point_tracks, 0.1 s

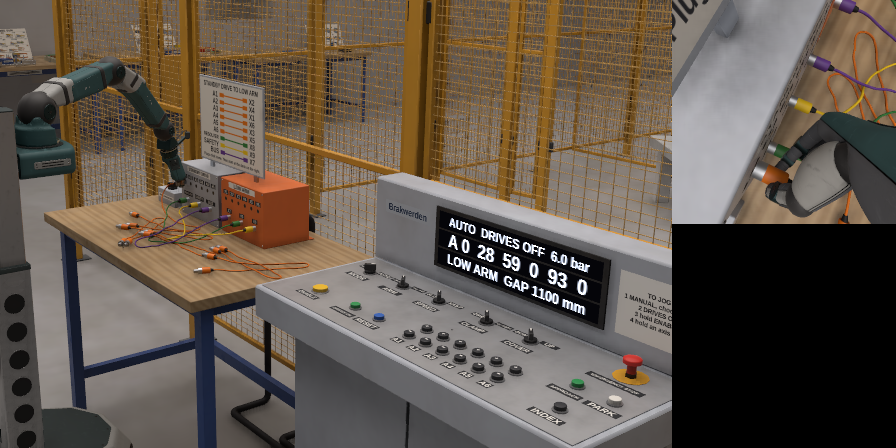R -594 -159 3509, -12 42 90, 36 86 -36, 4, tips 13 33 123, 15 60 125, 7 45 63. Base. Camera 1824, 2 -96 -28
0: (177.1, 165.8, 3.402)
1: (177.2, 178.2, 3.514)
2: (179.1, 183.6, 3.505)
3: (0.013, 0.033, 0.123)
4: (0.015, 0.060, 0.125)
5: (0.007, 0.045, 0.063)
base: (0.000, 0.000, 0.000)

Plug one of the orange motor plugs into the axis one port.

0: (178.9, 165.0, 3.407)
1: (179.3, 177.6, 3.519)
2: (181.0, 182.1, 3.512)
3: (0.021, 0.066, 0.107)
4: (0.023, 0.024, 0.105)
5: (0.007, 0.046, 0.062)
